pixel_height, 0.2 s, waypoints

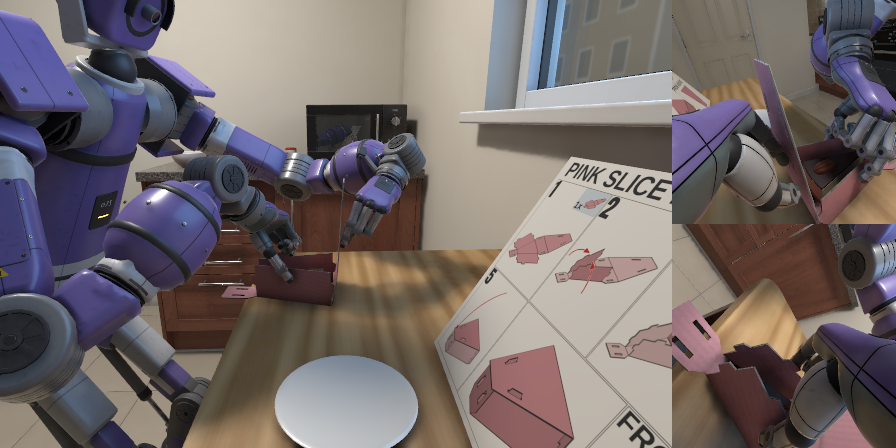R -85 257 649, 50 86 -2, 4 0 100, 41, tips 15 8 124, 15 85 125, 6 43 75, -9 31 73. L 18 212 670, -47 87 -11, 16 21 96, 12, tips 15 -28 125, 15 -66 126, 6 -44 74, -9 -31 73. Base. Camera 310, 0 26 96, 100 1 0

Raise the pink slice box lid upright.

R290266053500500500498t500501500i500499500m500499500r500500500 L342242092500500500499t500499500i500500500m500500500r500499499 B500500500
